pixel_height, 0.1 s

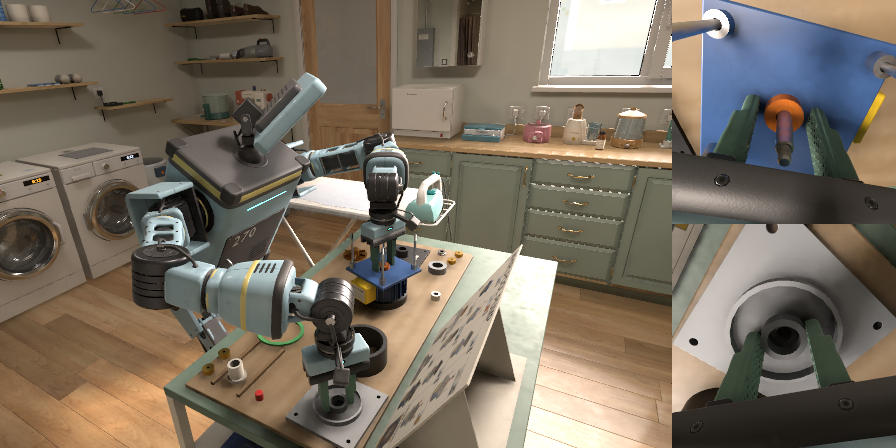R -25 600 578, -1 100 0, -94 -1 -34, 37. L 99 520 945, 1 100 0, -79 0 -62, 42. Base. Camera 633, -2 39 92, 100 5 0

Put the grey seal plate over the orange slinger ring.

R336388058500497499488 L382254139 B500500500
